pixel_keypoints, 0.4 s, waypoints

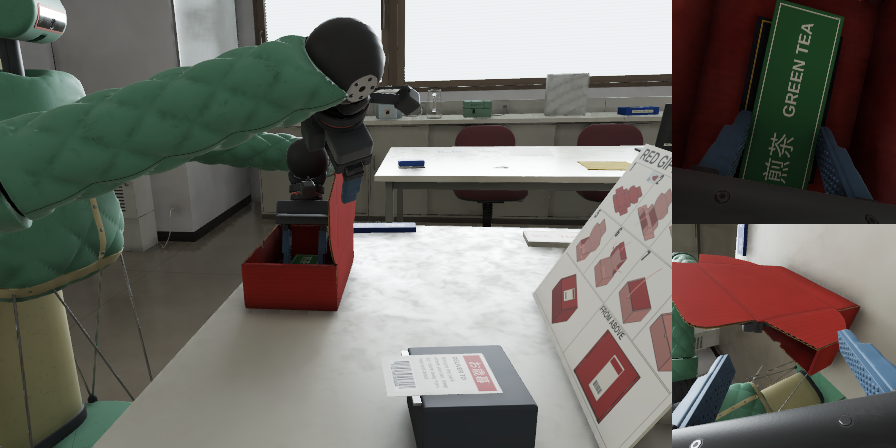R -1 -84 742, -4 43 90, 37 85 -38, 94. L -63 76 1022, -3 99 -10, -99 -2 15, 57. Base. Camera 1142, -3 -96 -28

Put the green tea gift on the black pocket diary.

R502332500484364500513460500 L469466501445555501490557500 B500500500
